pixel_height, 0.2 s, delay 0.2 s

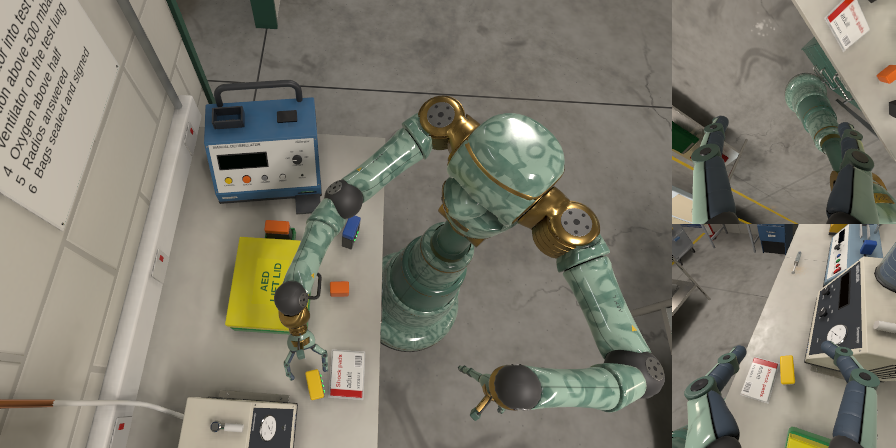R -52 932 53, 18 62 -76, -97 0 -23, 60, tips 0 -36 96, 0 35 97. L 283 863 18, 0 100 0, -66 0 75, 83, tips 0 50 96, 0 -49 97. Camera 1245, 1 92 38, 100 -1 0

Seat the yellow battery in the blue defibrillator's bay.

R308372273500500500501t500500500i500500500 L474389342500500500500
